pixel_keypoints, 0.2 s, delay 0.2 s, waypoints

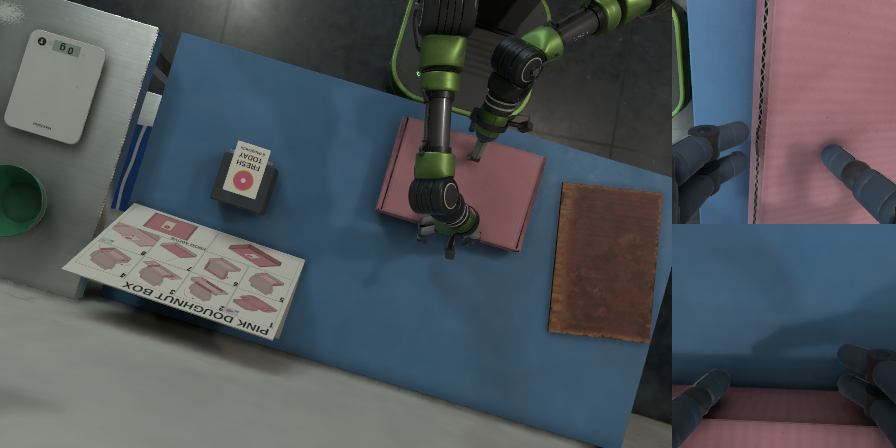R 244 33 1330, -5 33 94, -99 -17 1, 74, tips 0 -46 145, 12 44 146, -12 45 146. L 308 -182 1306, -6 26 96, -28 92 -27, 49, tips 0 35 145, 12 -32 146, -12 -32 146. Base. Camera 1377, 0 -3 -100

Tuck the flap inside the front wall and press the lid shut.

R619493500625524500587515500t500501500i500500500m500500500 L651352506632396512639358505t500498500i500500500m500500500 B500499500
